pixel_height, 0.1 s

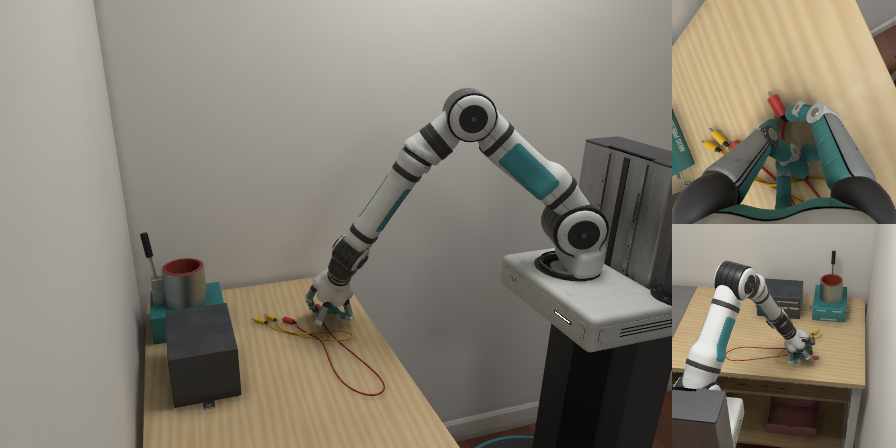R -40 752 1298, -28 85 44, 31 51 -80, 39, tips 0 28 100, 15 -5 146, 16 22 108, -16 21 108, -15 -5 147. Base. Camera 773, 0 37 93, 100 1 0

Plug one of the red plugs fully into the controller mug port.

R322309016500500500499t500500500i500500500m500500500r500500500l500500499 B500500500
